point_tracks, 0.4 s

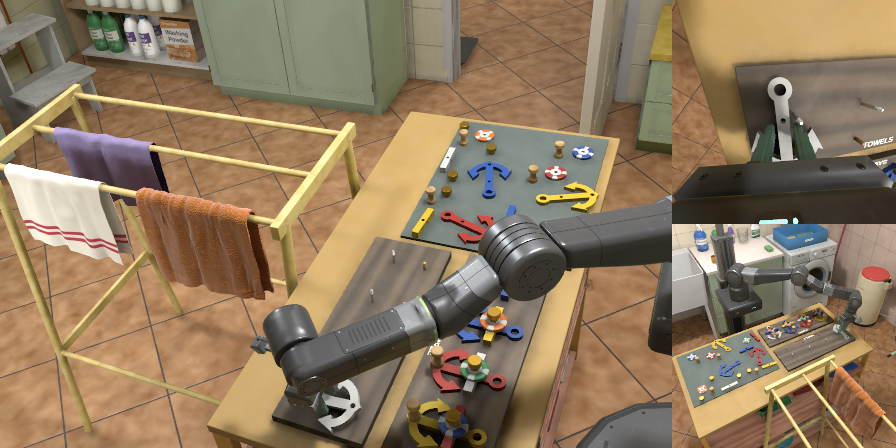R -19 309 1311, 22 62 75, 35 -77 53, 26. Base. Camera 1109, -12 -76 -64
0: (307.2, 365.6, 1.221)
1: (319.5, 409.4, 1.299)
2: (328.8, 386.2, 1.324)
base: (0.000, 0.000, 0.000)

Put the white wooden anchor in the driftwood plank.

0: (307.0, 367.0, 1.219)
1: (321.9, 405.0, 1.304)
2: (327.8, 389.7, 1.319)
